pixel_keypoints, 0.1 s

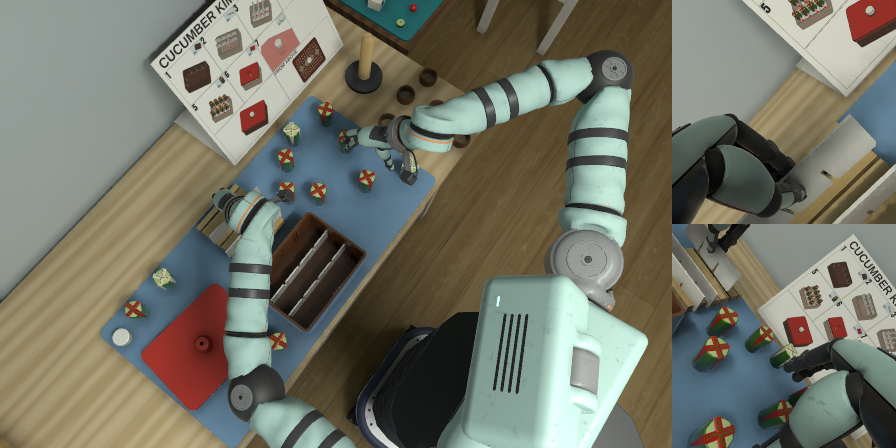R 66 -134 1037, -1 32 95, -89 -44 14, 81, tips 13 -10 103, 18 89 104, 3 90 105. L -209 -23 1068, -1 31 95, 79 59 -18, 0, tips 13 -33 104, 18 -44 106, 4 -45 105. Base. Camera 1105, 1 -31 -95

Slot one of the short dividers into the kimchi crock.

R536354500t500500500i500500500 L394444459408485463402474464t501491498i499507498m500503499 B500500500
